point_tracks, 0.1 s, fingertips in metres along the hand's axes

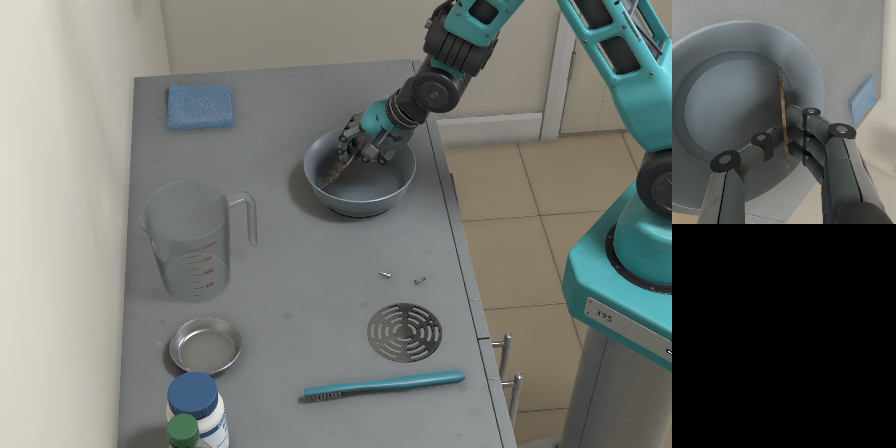R 30 -112 1739, -53 40 75, -75 -63 -19, 0, tips 0 -7 119, 19 8 123, 0 8 123, -19 8 123. Camera 1248, -1 -70 -72
0: (398.4, 114.1, 1.649)
1: (359.3, 154.9, 1.741)
2: (349.6, 146.6, 1.737)
3 thumb: (0.000, -0.007, 0.119)
4 index: (0.019, 0.008, 0.123)
5 middle: (0.000, 0.008, 0.123)
6 ring: (-0.019, 0.008, 0.123)

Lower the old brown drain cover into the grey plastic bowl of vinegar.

0: (399.1, 116.3, 1.652)
1: (367.1, 162.3, 1.745)
2: (353.5, 151.9, 1.742)
3 thumb: (0.000, -0.012, 0.120)
4 index: (0.019, 0.013, 0.122)
5 middle: (0.000, 0.013, 0.122)
6 ring: (-0.019, 0.014, 0.122)
